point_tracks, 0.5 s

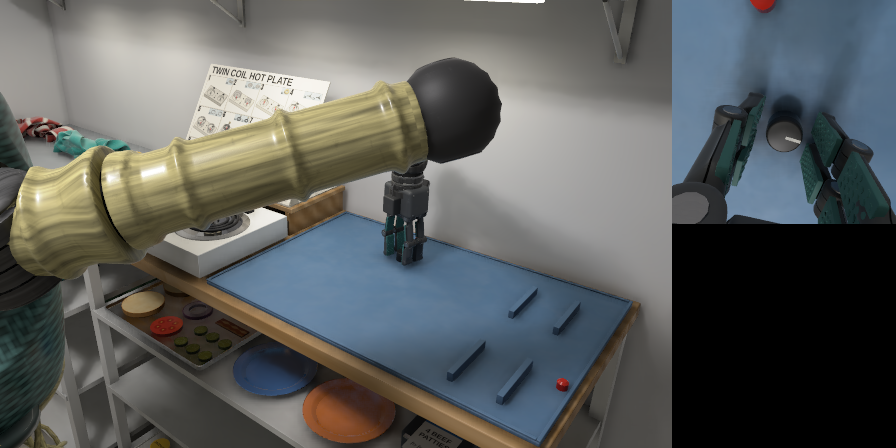R 142 54 1229, 0 91 41, 60 33 -73, 43. Base. Camera 1444, 0 -91 -41
0: (405.2, 195.7, 1.180)
1: (392.2, 243.3, 1.253)
2: (412.6, 254.2, 1.206)
base: (0.000, 0.000, 0.000)

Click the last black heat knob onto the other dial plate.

0: (405.3, 194.6, 1.179)
1: (399.1, 245.9, 1.235)
2: (405.6, 249.3, 1.221)
